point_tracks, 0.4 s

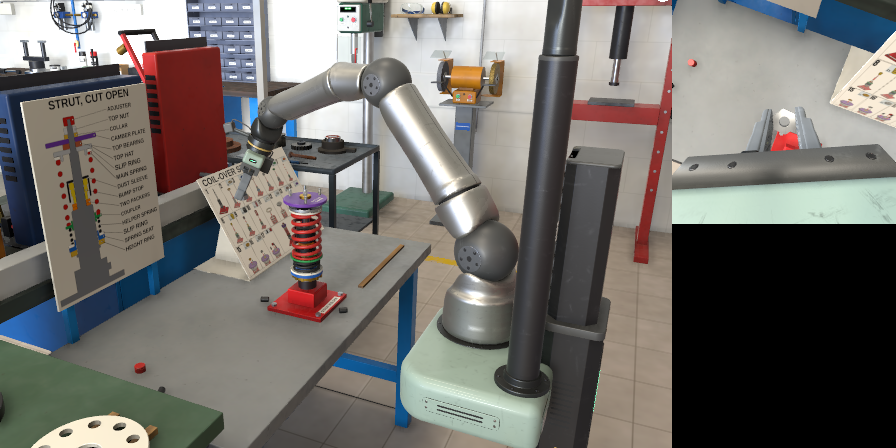R -241 -79 1536, -41 86 32, 1 -34 94, 26. Base. Camera 1483, -1 -94 -34
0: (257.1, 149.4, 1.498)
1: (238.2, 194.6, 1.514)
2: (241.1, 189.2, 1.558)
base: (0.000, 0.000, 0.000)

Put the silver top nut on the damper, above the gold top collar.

0: (284.0, 121.8, 1.478)
1: (265.7, 166.9, 1.505)
2: (266.5, 164.8, 1.525)
